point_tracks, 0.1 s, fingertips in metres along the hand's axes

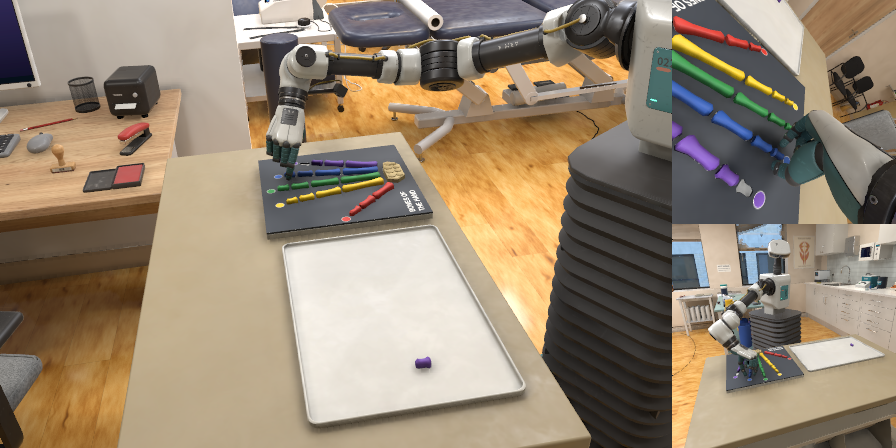R -102 -120 1405, -12 84 53, -7 53 -85, 13, tips 15 27 124, 16 66 126, 6 43 67, -10 40 60, -22 40 54. Base. Camera 1458, -6 -85 -52
0: (293.8, 119.3, 1.341)
1: (290.0, 165.8, 1.419)
2: (288.0, 172.5, 1.391)
3 thumb: (0.015, 0.027, 0.124)
4 index: (0.016, 0.066, 0.126)
5 middle: (0.006, 0.043, 0.067)
6 ring: (-0.010, 0.040, 0.060)
7 little: (-0.022, 0.040, 0.054)
base: (0.000, 0.000, 0.000)

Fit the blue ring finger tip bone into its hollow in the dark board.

0: (293.6, 118.2, 1.339)
1: (289.7, 164.9, 1.417)
2: (287.8, 171.4, 1.390)
3 thumb: (0.015, 0.028, 0.124)
4 index: (0.015, 0.066, 0.126)
5 middle: (0.006, 0.043, 0.070)
6 ring: (-0.010, 0.041, 0.064)
7 little: (-0.021, 0.040, 0.058)
